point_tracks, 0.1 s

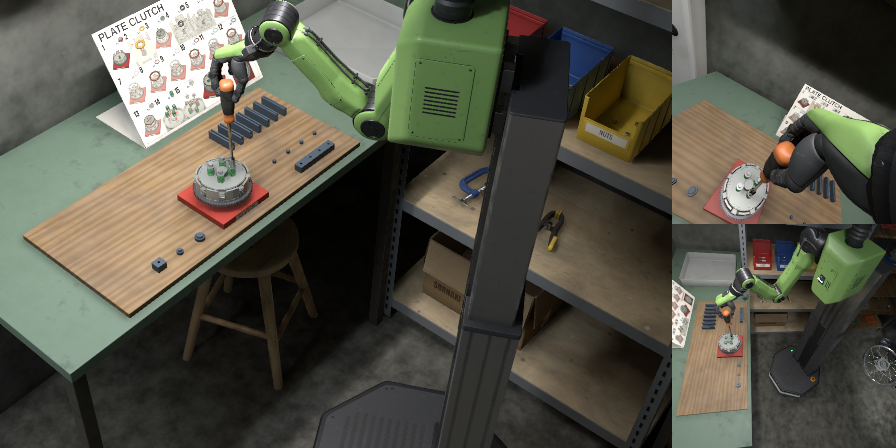R -226 -277 1960, -13 79 60, -78 -45 43, 25, tips 17 25 124, 25 66 126, 6 64 124, -11 44 55. Base. Camera 2317, 4 -73 -69
0: (231.0, 39.7, 1.888)
1: (235.3, 95.6, 1.950)
2: (219.9, 87.3, 1.969)
3: (0.017, 0.025, 0.124)
4: (0.025, 0.066, 0.126)
5: (0.006, 0.064, 0.124)
6: (-0.011, 0.044, 0.055)
base: (0.000, 0.000, 0.000)

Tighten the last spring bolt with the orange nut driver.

0: (235.4, 39.8, 1.893)
1: (232.1, 95.4, 1.952)
2: (223.0, 89.3, 1.966)
3: (0.021, 0.056, 0.113)
4: (0.021, 0.047, 0.119)
5: (0.006, 0.052, 0.120)
